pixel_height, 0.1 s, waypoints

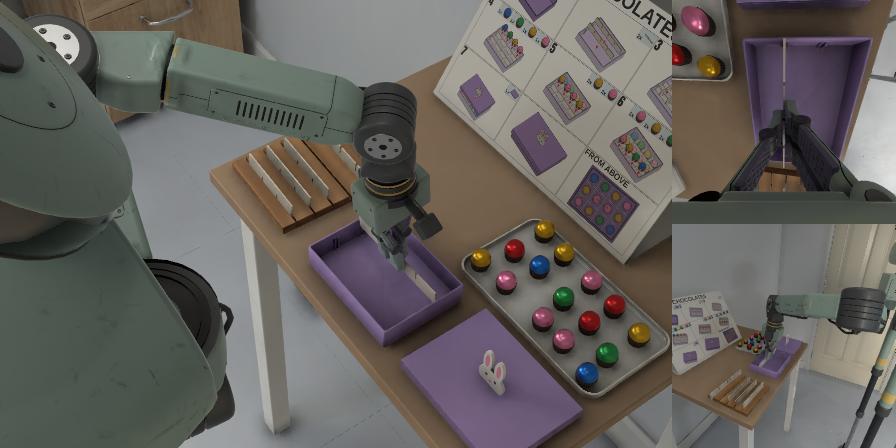R 76 999 796, 9 99 6, -81 11 -57, 1. Base. Camera 1054, 0 76 64, 100 0 0

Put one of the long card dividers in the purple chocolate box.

R397249053494500510499 B499500500
